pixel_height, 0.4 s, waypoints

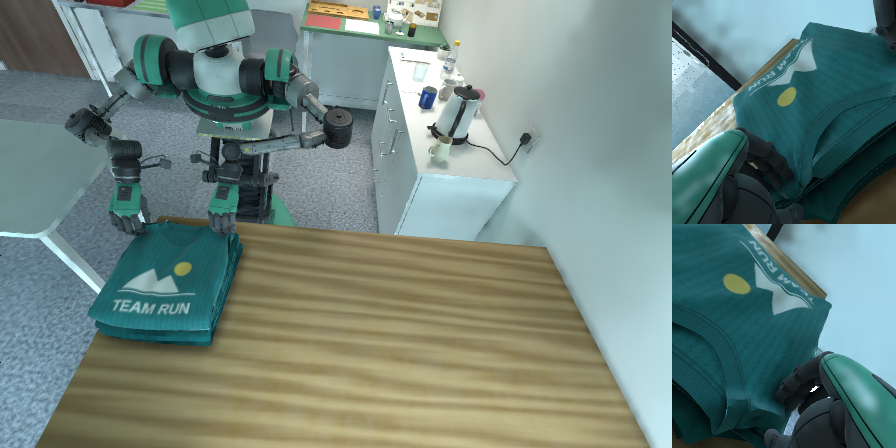R -493 742 573, -1 100 2, 5 2 -100, 28, tips 15 25 124, 21 68 125, 4 68 125, -13 69 122, -28 71 109. L -273 742 593, -1 100 -8, 13 8 99, 25, tips 15 -27 124, 21 -66 125, 4 -67 125, -13 -67 121, -27 -69 109. Base. Camera 829, 8 76 64, 99 -10 0

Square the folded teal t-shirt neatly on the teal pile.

R144225086500500500492t500504500i500495500m500496500r500494500l501494500 L221225085494500501485t502483495i500509498m500504498r500505500l500505500
